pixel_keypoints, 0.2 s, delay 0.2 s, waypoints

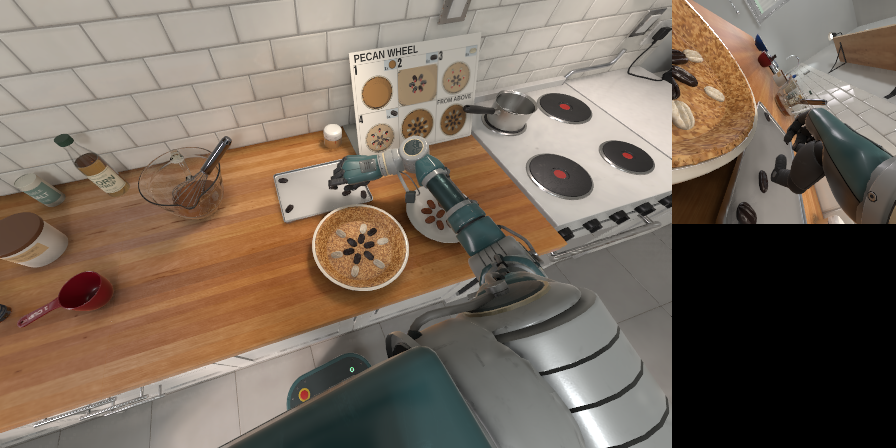R 8 -102 728, -52 26 81, -84 3 -55, 11, tips 18 28 107, 18 65 108, 7 44 74, -10 40 66, -21 39 60. Base. Head -24 58. Camera 616, 0 -52 -85

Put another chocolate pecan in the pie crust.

R526415488509443497502441510t500499500i500500500m500500500r500499498l500500500 B500500500 E502499
